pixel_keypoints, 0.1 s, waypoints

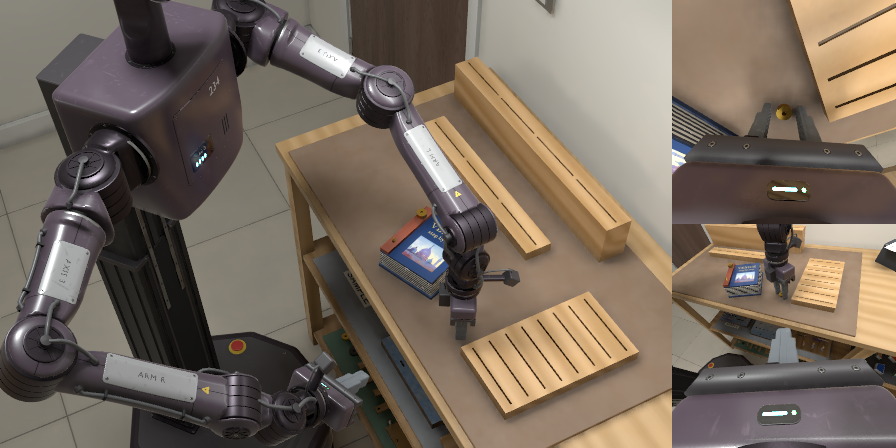R 39 258 1514, 60 -14 78, 74 47 -48, 0. L 244 197 1789, 6 67 74, -9 75 -66, 36. Base. Camera 1498, -6 -67 -74

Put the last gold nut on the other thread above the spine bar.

R478762500517724501528737499 L626591500623665500623630500 B500500500
